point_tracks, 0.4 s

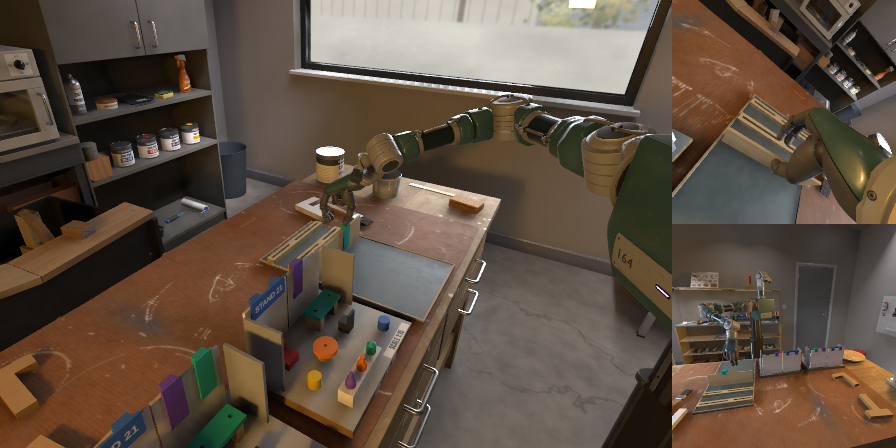R 4 -13 1059, -4 88 48, -87 -27 41, 30, tips 15 24 124, 24 69 125, 7 70 125, -10 40 66, -21 39 59. Base. Camera 656, 2 -87 -49
0: (338.9, 175.3, 1.002)
1: (345.1, 220.5, 1.049)
2: (328.4, 215.5, 1.069)
3: (0.015, 0.024, 0.124)
4: (0.024, 0.069, 0.125)
5: (0.007, 0.070, 0.125)
6: (-0.010, 0.040, 0.066)
7: (-0.021, 0.039, 0.059)
base: (0.000, 0.000, 0.000)

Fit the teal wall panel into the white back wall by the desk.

0: (346.7, 173.2, 1.062)
1: (352.8, 216.0, 1.110)
2: (336.8, 211.4, 1.130)
